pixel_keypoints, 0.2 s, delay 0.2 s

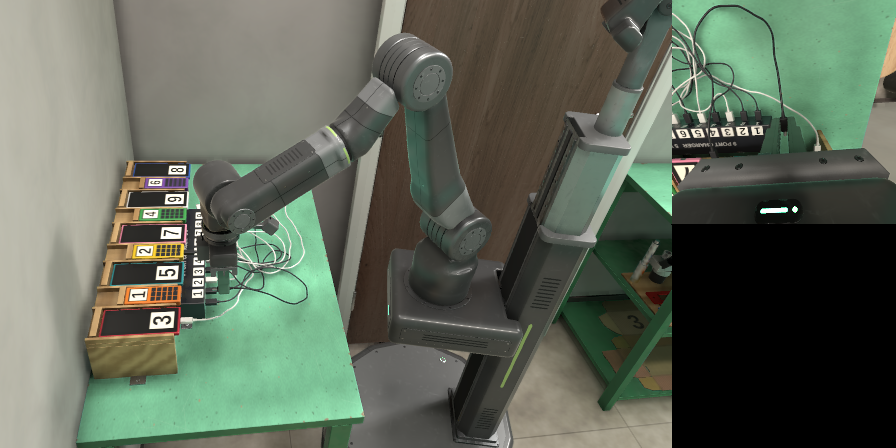R -216 116 1064, -10 79 61, 21 61 -76, 10. Camera 895, 11 -79 -61

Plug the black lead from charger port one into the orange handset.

R361526506363592502363603509
